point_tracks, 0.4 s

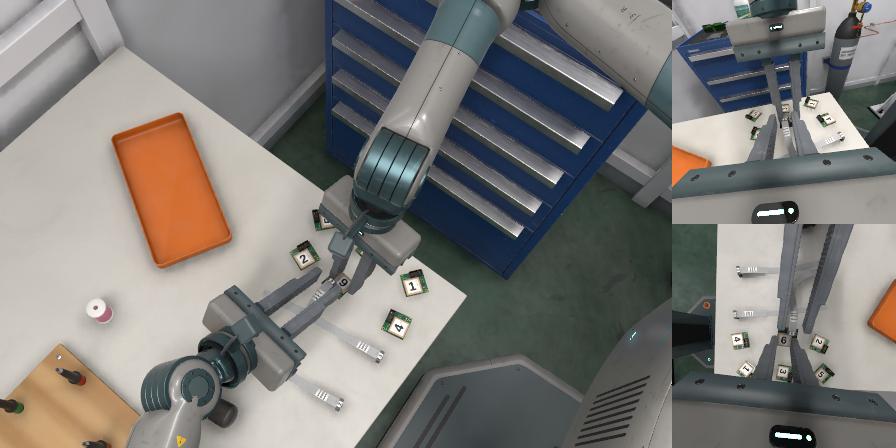R 16 77 947, -18 54 82, -73 -64 26, 24. L -19 87 910, 59 -39 71, 73 64 -26, 27. Camera 962, 1 -38 -92
0: (364.2, 232.0, 0.848)
1: (357.2, 285.8, 0.941)
2: (335.1, 266.0, 0.952)
10: (263.3, 328.3, 0.825)
11: (333.3, 296.6, 0.904)
12: (309.0, 274.3, 0.916)

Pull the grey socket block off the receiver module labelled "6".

0: (364.2, 232.0, 0.848)
1: (351.1, 280.4, 0.944)
2: (341.0, 271.3, 0.949)
10: (272.9, 321.7, 0.838)
11: (341.1, 290.5, 0.916)
12: (317.0, 268.5, 0.928)
